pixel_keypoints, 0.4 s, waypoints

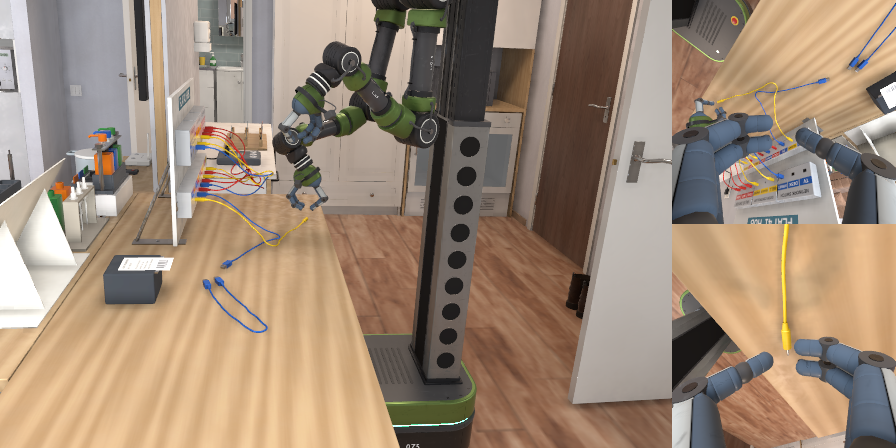R -96 -47 2001, -4 91 41, -96 -15 23, 20, tips 0 -19 129, 12 18 130, -12 19 130. L -100 -208 1558, -29 81 51, -69 20 -70, 22, tips 0 20 130, 12 -19 131, -12 -19 131. Base. Camera 1429, 5 -95 -31

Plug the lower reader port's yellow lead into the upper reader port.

R469446507475498507461495508t500501499i500500500m500499500 L473313500t500500500i500500499m500500501 B500500500
